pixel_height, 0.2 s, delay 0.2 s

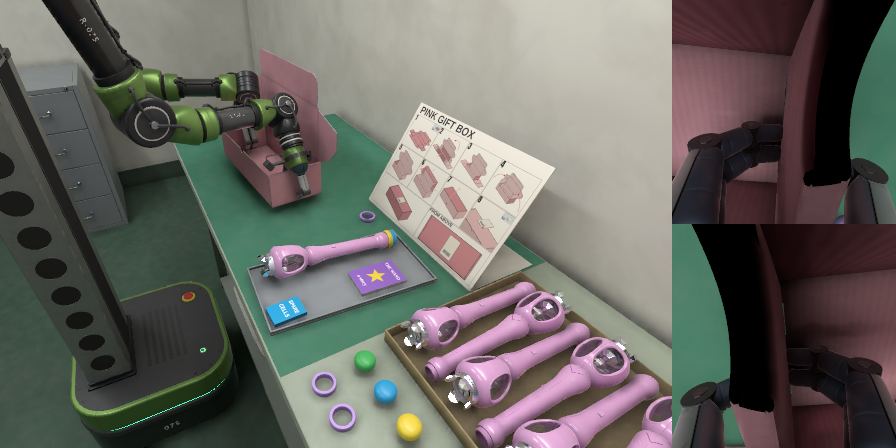R -109 595 961, 0 100 0, -53 0 85, 2, tips 0 -9 128, 12 9 130, -12 9 130. L -307 595 1281, -1 100 0, -53 -1 85, 2, tips 0 11 129, 12 -8 130, -12 -8 130. Base. Camera 628, 0 58 81, 100 0 0

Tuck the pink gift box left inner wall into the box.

R295198032500502500498t500505497i500494496m500494496 L247147033500503500498t500493496i500505498m500505498 B500500500
